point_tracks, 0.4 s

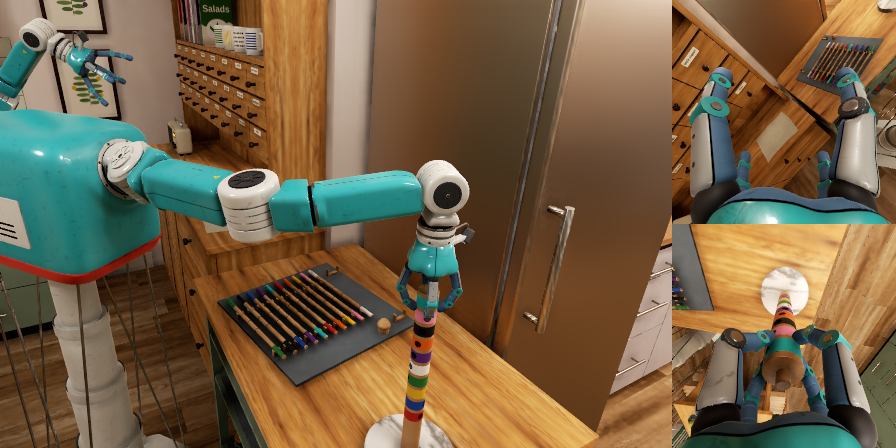R 155 138 781, -2 91 42, -9 42 -90, 29, tips 0 -22 122, 21 0 122, 0 21 122, -21 0 121. L -621 -407 1301, 82 47 33, 22 27 -94, 126, tips 0 73 123, 73 0 123, 0 -73 123, -73 0 123. Base. Camera 1628, 2 -91 -41
0: (433.5, 241.3, 0.730)
1: (424.8, 295.9, 0.803)
2: (427.3, 312.5, 0.759)
3: (0.000, -0.022, 0.122)
4: (0.021, 0.000, 0.122)
5: (0.000, 0.021, 0.122)
6: (-0.021, 0.000, 0.121)
10: (73.0, 54.3, 1.262)
11: (109.4, 78.8, 1.232)
12: (121.2, 80.0, 1.369)
13: (0.000, 0.073, 0.123)
14: (0.073, 0.000, 0.123)
15: (0.000, -0.073, 0.123)
16: (-0.073, 0.000, 0.123)
base: (0.000, 0.000, 0.000)

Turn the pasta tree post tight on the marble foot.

0: (433.6, 240.5, 0.730)
1: (433.6, 300.2, 0.790)
2: (418.8, 306.5, 0.773)
3: (0.000, 0.009, 0.100)
4: (-0.020, 0.000, 0.087)
5: (0.000, -0.020, 0.088)
6: (0.019, 0.000, 0.088)
10: (73.0, 54.3, 1.262)
11: (109.4, 78.8, 1.233)
12: (121.2, 80.0, 1.370)
